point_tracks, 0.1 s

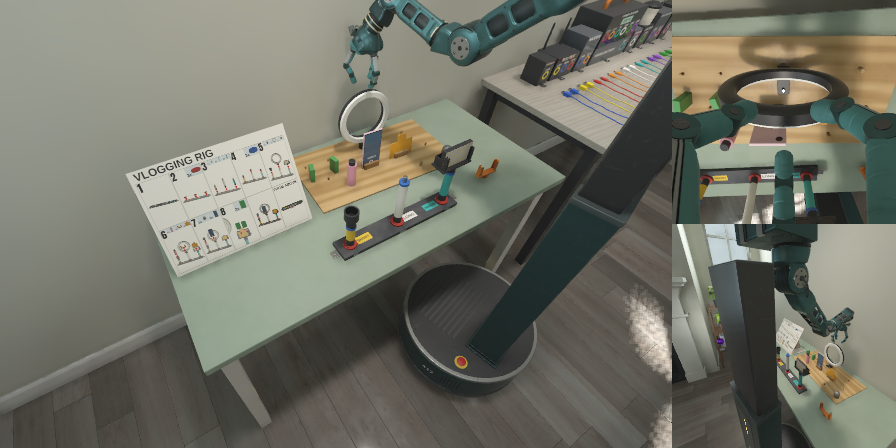R 94 -470 1167, 1 66 75, 100 2 -3, 53, tips 0 -35 152, 30 17 152, -31 18 152. Base. Camera 846, 0 -65 -76
0: (366.0, 39.6, 1.077)
1: (352.7, 78.1, 1.168)
2: (375.3, 78.3, 1.166)
3: (0.000, -0.035, 0.152)
4: (0.030, 0.017, 0.152)
5: (-0.031, 0.018, 0.152)
base: (0.000, 0.000, 0.000)

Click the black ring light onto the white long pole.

0: (365.8, 41.9, 1.082)
1: (352.4, 80.0, 1.173)
2: (374.9, 80.2, 1.171)
3: (0.000, -0.034, 0.152)
5: (-0.030, 0.018, 0.152)
